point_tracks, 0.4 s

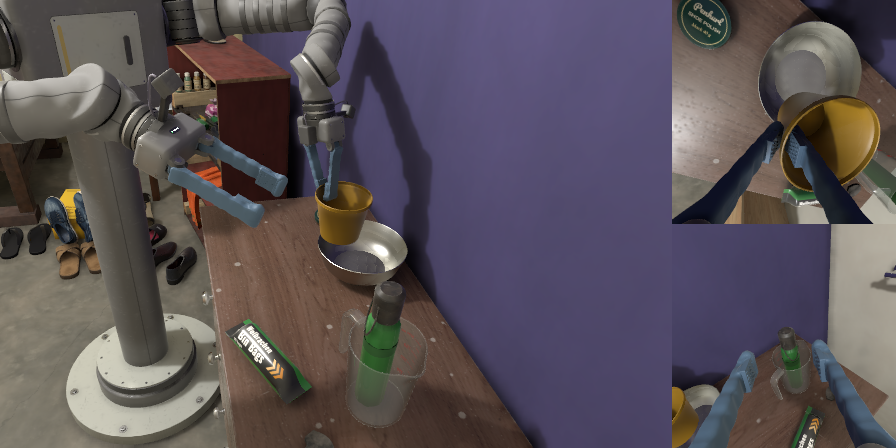R -97 -36 613, 87 49 3, -27 53 -81, 66. L -19 -65 975, 8 91 40, 65 25 -71, 3. Camera 673, 9 -82 -56
0: (183.0, 151.4, 0.609)
1: (274.2, 181.5, 0.647)
2: (248.6, 212.7, 0.578)
10: (320.7, 136.5, 0.927)
11: (329.7, 193.4, 0.967)
12: (322.8, 191.2, 0.983)

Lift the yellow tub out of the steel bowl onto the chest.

0: (183.2, 151.2, 0.609)
1: (274.3, 181.4, 0.648)
2: (248.7, 212.5, 0.578)
10: (272.8, 143.9, 0.922)
11: (278.5, 201.9, 0.957)
12: (275.2, 199.3, 0.974)
